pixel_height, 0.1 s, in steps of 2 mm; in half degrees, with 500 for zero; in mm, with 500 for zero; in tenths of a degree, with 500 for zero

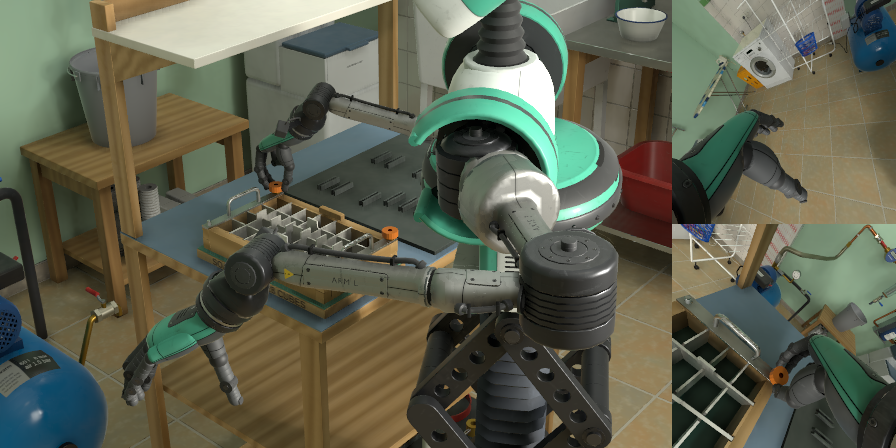R -150 939 1965, 0 100 -1, -84 0 55, 21, tips 14 28 124, 24 65 125, 6 63 125, -10 40 61, -20 39 55. L -200 764 1031, 0 100 0, 98 0 -22, 96, tips 15 12 123, 21 -106 124, 4 -106 125, -13 -107 122, -28 -104 102. Base. Camera 1833, -1 47 88, 100 3 0

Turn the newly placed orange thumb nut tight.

R274183448500563500485t504516496i499493498m500492497r500500498l500500499 L186390535 B500500500
